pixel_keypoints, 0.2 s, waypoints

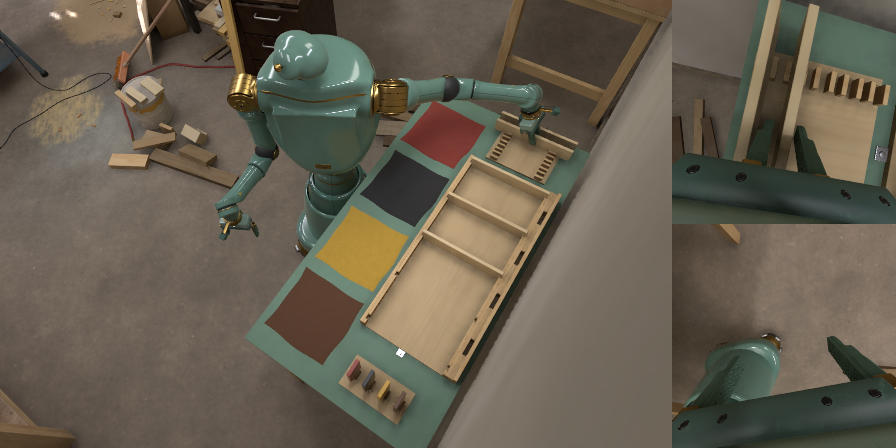R -375 34 1910, 9 45 89, -99 -6 14, 110. L 766 -329 1836, 39 60 69, -57 75 -33, 28. Base. Camera 2396, -9 -45 -89

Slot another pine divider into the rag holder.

R398491500 L693338504693380504698367504 B500500500
